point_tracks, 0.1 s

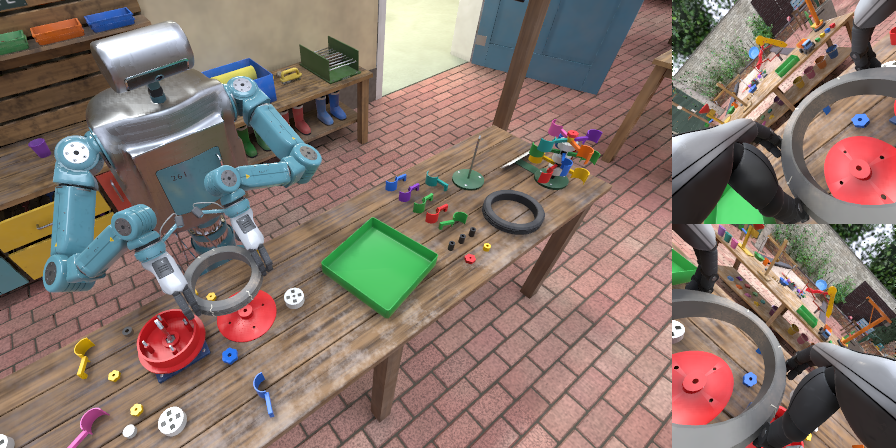R -363 183 895, 4 69 72, 58 57 -58, 80, tips 15 -1 124, 24 94 126, 6 94 125. L -211 93 969, 5 68 73, -64 -54 55, 75, tips 10 -3 124, 22 -94 125, 6 -90 125. Base. Camera 946, -4 -69 -72
0: (167.6, 268.7, 0.808)
1: (179.1, 284.5, 0.924)
2: (193.1, 313.0, 0.866)
3: (0.015, -0.001, 0.124)
4: (0.024, 0.094, 0.126)
5: (0.006, 0.094, 0.125)
10: (244.7, 227.7, 0.882)
11: (246.0, 248.1, 0.995)
12: (264.6, 269.3, 0.943)
13: (0.010, -0.003, 0.124)
14: (0.022, -0.094, 0.125)
15: (0.006, -0.090, 0.125)
base: (0.000, 0.000, 0.000)

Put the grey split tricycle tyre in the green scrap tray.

0: (168.7, 268.0, 0.809)
1: (180.5, 284.2, 0.924)
2: (194.1, 311.7, 0.868)
3: (0.023, 0.002, 0.124)
4: (0.025, 0.092, 0.125)
10: (243.4, 227.7, 0.881)
11: (244.8, 248.2, 0.994)
12: (263.1, 269.6, 0.942)
13: (0.015, -0.002, 0.125)
14: (0.024, -0.093, 0.125)
15: (0.006, -0.091, 0.125)
base: (0.003, 0.056, 0.012)
